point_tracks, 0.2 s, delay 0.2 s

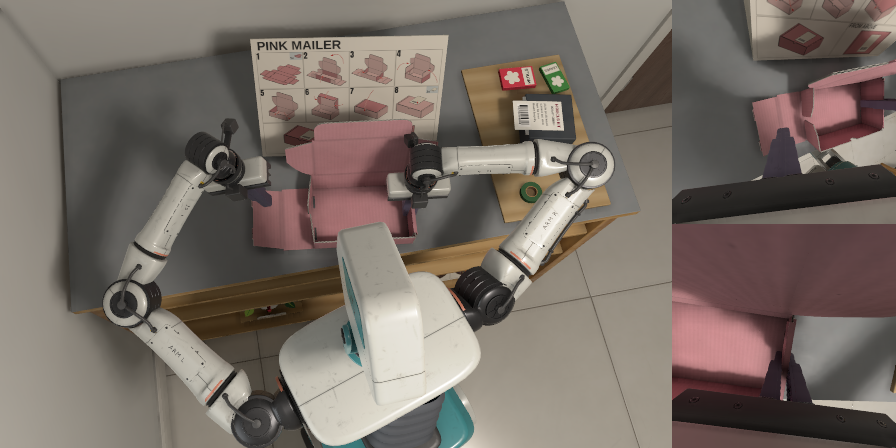R 172 -35 1438, -1 33 94, 100 -5 3, 9. L -153 -52 1341, 30 29 91, 95 -15 -27, 0. Base. Camera 1373, 0 -32 -95
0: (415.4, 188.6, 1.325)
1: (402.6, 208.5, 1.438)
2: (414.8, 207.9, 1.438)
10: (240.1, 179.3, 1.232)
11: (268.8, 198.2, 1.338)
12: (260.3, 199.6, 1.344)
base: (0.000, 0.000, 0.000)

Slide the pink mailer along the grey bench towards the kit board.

0: (414.9, 189.4, 1.332)
1: (404.2, 209.1, 1.445)
2: (412.7, 208.6, 1.445)
10: (227.5, 186.2, 1.247)
11: (259.6, 202.1, 1.352)
12: (251.5, 204.2, 1.358)
